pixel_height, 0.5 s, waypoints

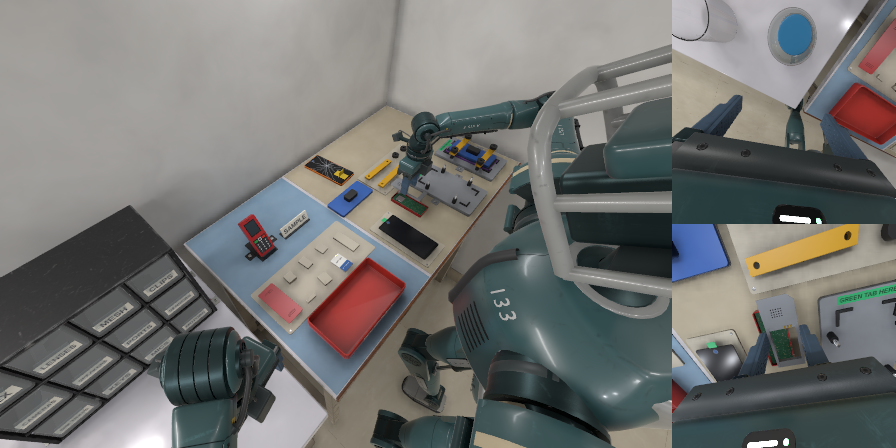R 224 661 685, -1 100 0, 66 1 75, 43. L -123 515 76, 0 100 -1, 44 1 90, 110. Base. Camera 715, 0 78 63, 100 0 0

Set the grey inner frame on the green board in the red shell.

R410196037500500500498 L253403199 B500500500
